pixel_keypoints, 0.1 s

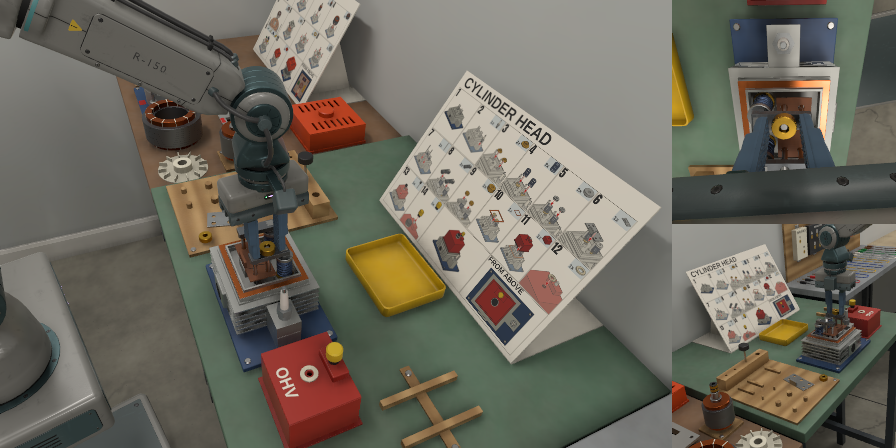R -100 30 737, -5 75 66, -87 29 -39, 29. Base. Camera 1454, 5 -75 -66

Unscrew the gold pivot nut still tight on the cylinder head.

R427429500438523498423536502 B500500500
